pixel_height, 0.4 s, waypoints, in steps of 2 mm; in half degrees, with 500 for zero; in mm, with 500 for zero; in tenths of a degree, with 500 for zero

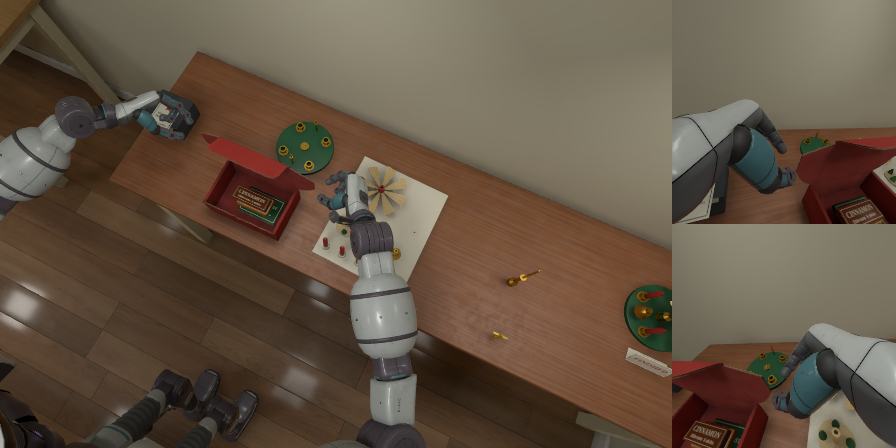R -25 1073 426, -64 70 31, 44 0 90, 14, tips 21 34 153, 23 82 154, 9 54 93. L -429 1048 603, 67 71 -22, -43 13 -89, 14, tips 21 -34 153, 23 -83 155, 9 -54 93. Base. Camera 2057, 0 96 29, 100 0 0

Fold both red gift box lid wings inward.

R326189491500500500499t500500500i500500500m500500500 L189127493487501504499t500500500i500499501m500501500 B500500500
